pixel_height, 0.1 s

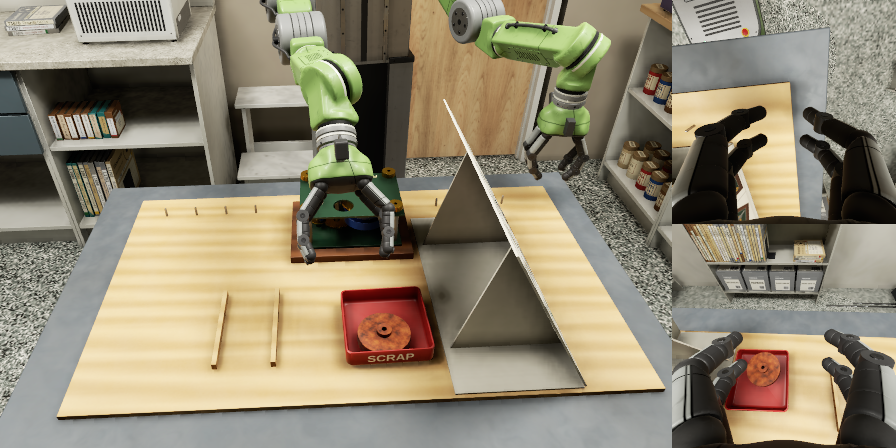R 9 505 590, 9 65 -76, -99 1 -11, 91, tips 19 -54 147, 18 53 147, -18 54 146, -18 -54 146. L 436 619 972, 0 100 0, 100 0 -8, 40, tips 19 28 146, 18 -28 147, -18 -28 146, -18 28 147. Base. Camera 698, -1 61 79, 100 2 0

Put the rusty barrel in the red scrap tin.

done
